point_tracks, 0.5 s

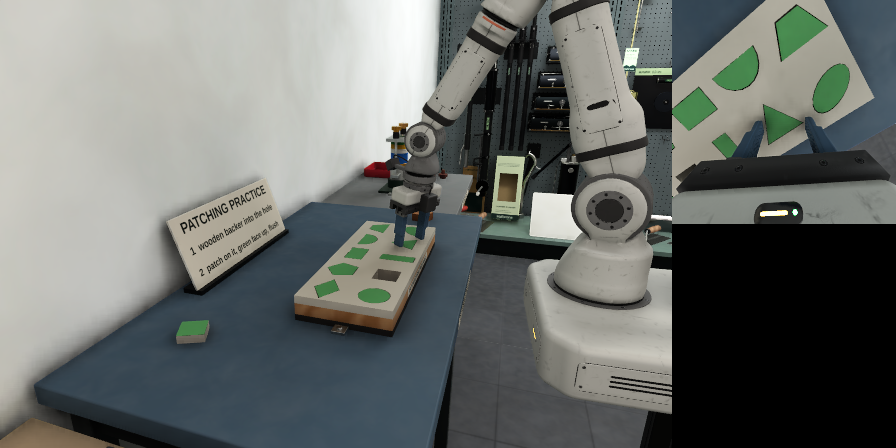R 165 29 1038, -8 91 41, 77 -21 60, 59. Base. Camera 420, -1 -95 -32
0: (416.8, 185.4, 0.989)
1: (396.6, 240.2, 1.014)
2: (420.6, 232.1, 1.062)
base: (0.000, 0.000, 0.000)

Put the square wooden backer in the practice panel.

0: (418.4, 171.3, 1.013)
1: (397.6, 225.9, 1.034)
2: (423.7, 217.4, 1.090)
